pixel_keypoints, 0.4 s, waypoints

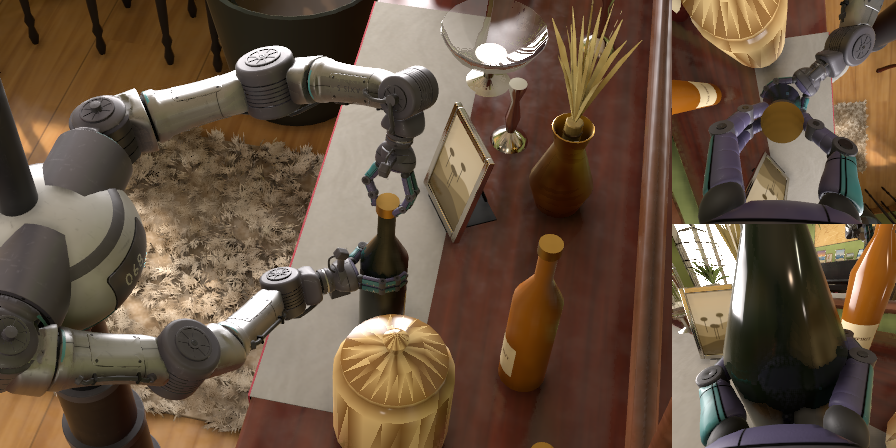R 83 56 1633, 94 -27 22, 35 72 -60, 58, tips 0 -34 96, 8 36 97, -8 35 97. L 71 -28 1524, -14 84 52, -90 -32 28, 24, tips 0 17 96, 8 -17 96, -8 -19 96. Camera 1441, 0 -64 -77

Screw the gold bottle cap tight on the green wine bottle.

R479588501546532498562578503t500536490i500469495m500469495 L564354500533460500566476500t500501500i500499500m500499500
